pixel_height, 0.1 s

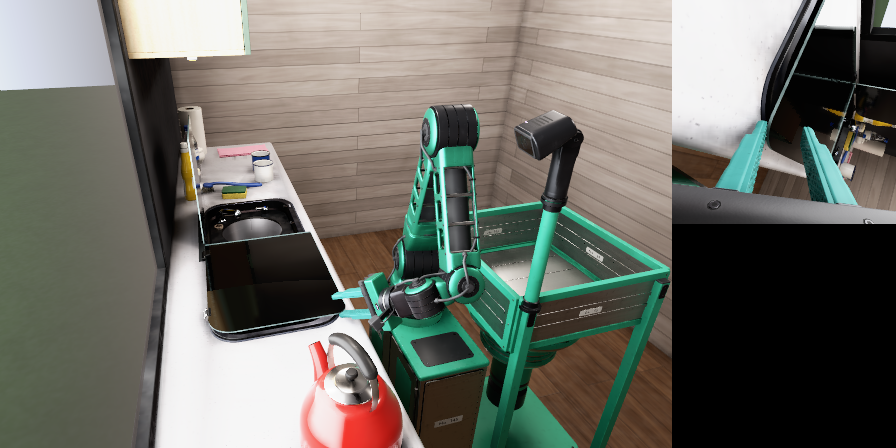R 15 728 953, -64 50 58, -37 -86 34, 40. Camera 762, 0 46 89, 100 0 0

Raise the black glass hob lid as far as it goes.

R339302037500500501499
